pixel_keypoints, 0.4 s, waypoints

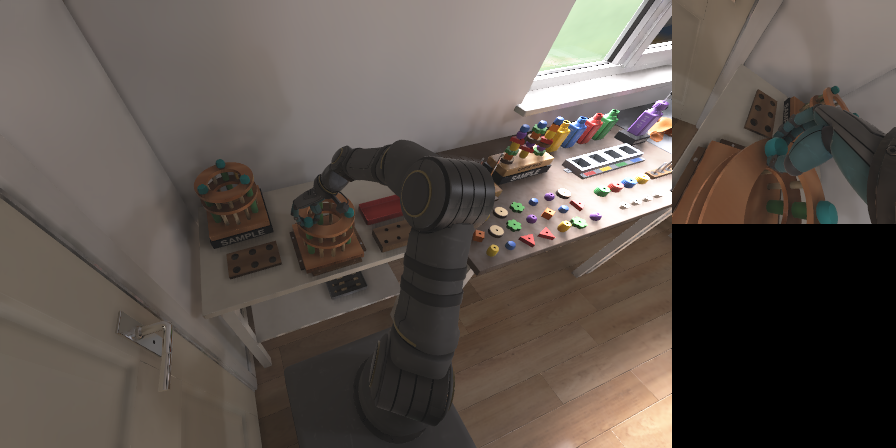R -78 -9 755, 0 64 77, -100 -4 3, 20, tips 11 21 104, 20 54 105, 5 54 104. Base. Camera 742, 0 -64 -76

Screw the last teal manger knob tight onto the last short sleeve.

R467447500474498492469491507t503513497i498493498m500497499 B500500500
